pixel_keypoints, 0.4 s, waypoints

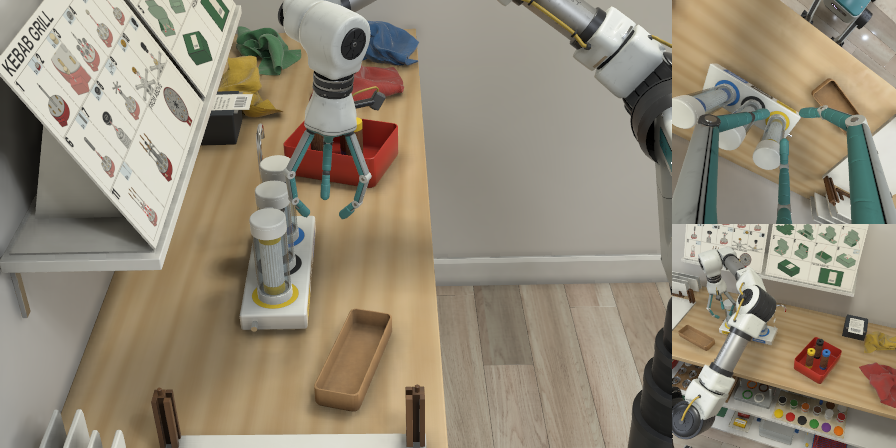R -18 -30 1594, -6 82 57, -1 57 -82, 53, tips 0 -32 200, 29 17 199, -29 17 199. Base. Camera 1042, -5 -84 -54

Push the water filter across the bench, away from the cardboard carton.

R516404564490473555498505567t500509500i493497500m507496500 B500500500
